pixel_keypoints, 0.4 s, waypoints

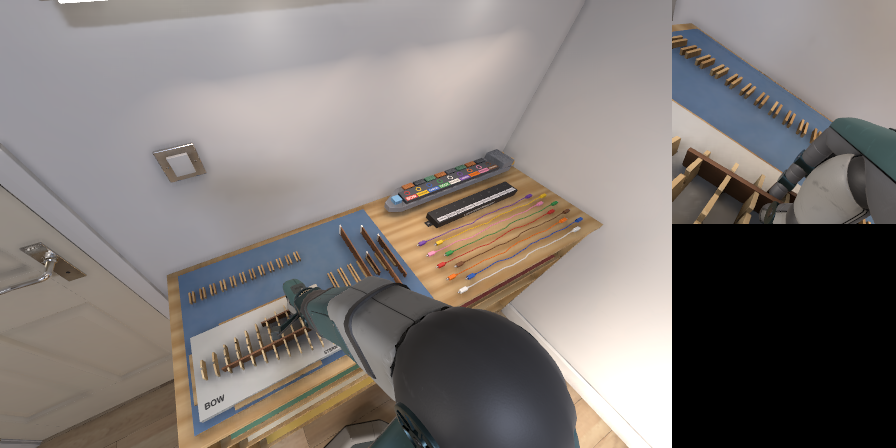R -118 228 708, -15 68 72, -38 -71 59, 0, tips 15 36 124, 17 56 125, 7 44 65. Base. Head 52 49. Camera 1562, 0 -66 -75

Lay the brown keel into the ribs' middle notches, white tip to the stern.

R455578458456622460453608467t500497500i499504500m500500504 B500500500 E498501
